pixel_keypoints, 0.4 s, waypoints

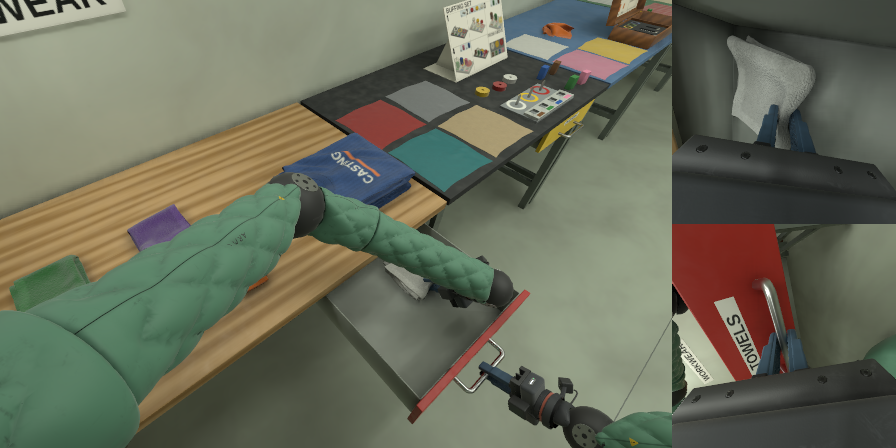R 352 344 771, -57 -20 80, 30 85 42, 12. L 270 169 941, -42 11 90, 48 87 12, 18. Base. Head 0 48. Camera 1493, -1 -66 -75

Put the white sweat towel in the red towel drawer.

R703766500648713504649722498 L626588495598597496590575495 B500500500
